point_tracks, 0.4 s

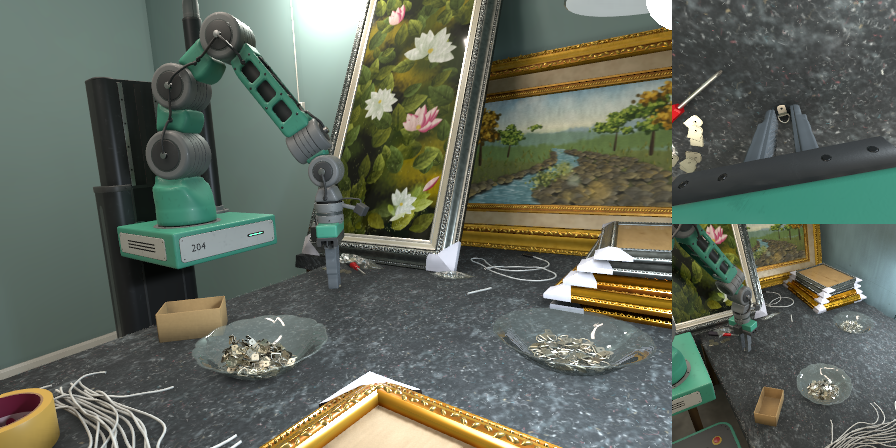R -4 136 1014, 7 99 16, -15 16 -97, 19. Camera 304, -7 -99 -16
0: (329.9, 230.7, 0.995)
1: (334.6, 277.9, 1.033)
2: (332.0, 282.8, 0.995)

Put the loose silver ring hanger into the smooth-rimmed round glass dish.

0: (329.9, 229.9, 0.995)
1: (334.3, 277.8, 1.028)
2: (332.3, 281.4, 1.000)
